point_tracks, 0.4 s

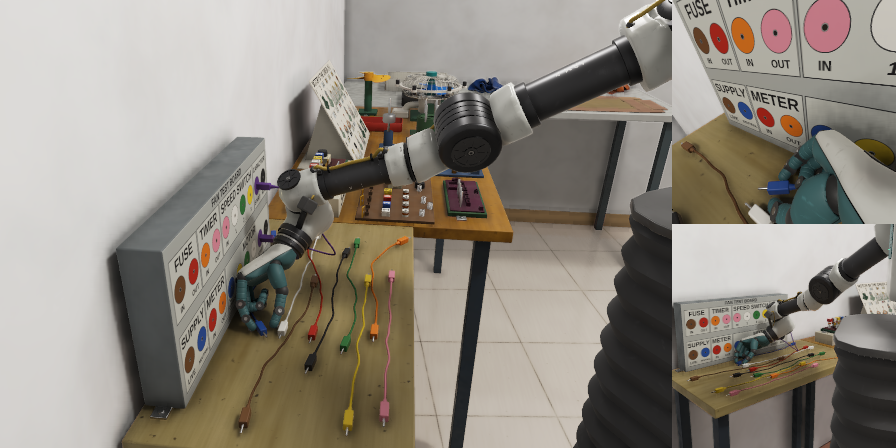R -121 162 897, 13 93 -34, -98 7 -18, 10, tips 15 30 124, 15 66 125, 6 43 74, -10 40 66, -21 39 59. Base. Camera 532, 0 -91 -42
0: (256.1, 252.1, 0.938)
1: (271.1, 319.9, 0.900)
2: (253.2, 321.8, 0.895)
3: (0.015, 0.030, 0.124)
4: (0.015, 0.066, 0.125)
5: (0.006, 0.043, 0.074)
6: (-0.010, 0.040, 0.066)
7: (-0.021, 0.039, 0.059)
base: (0.000, 0.000, 0.000)

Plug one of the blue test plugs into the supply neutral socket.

0: (256.8, 253.4, 0.938)
1: (272.4, 321.1, 0.901)
2: (254.2, 323.2, 0.895)
3: (0.013, 0.029, 0.125)
4: (0.015, 0.062, 0.125)
5: (0.006, 0.043, 0.075)
